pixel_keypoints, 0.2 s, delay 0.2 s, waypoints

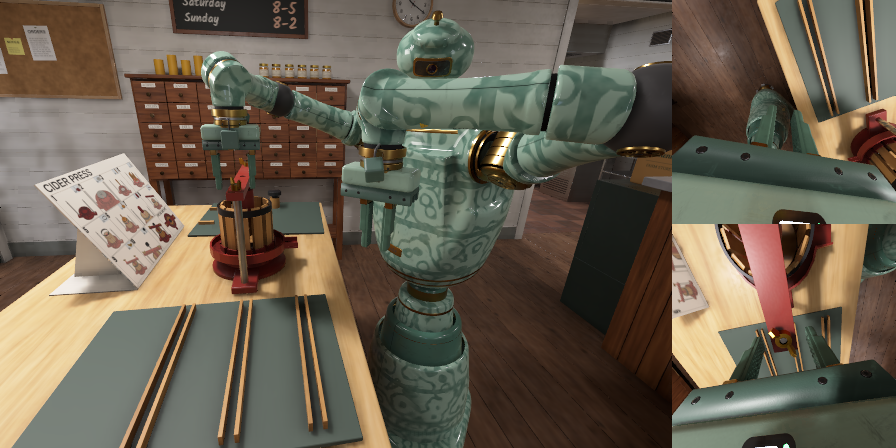R -217 -89 709, -2 93 36, 98 -5 19, 58. L 65 27 534, -2 93 36, -89 -18 42, 22. Base. Camera 442, 2 -93 -36

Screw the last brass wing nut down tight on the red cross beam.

R395352500395437508405437493 L544414501527519501551527501 B500500500
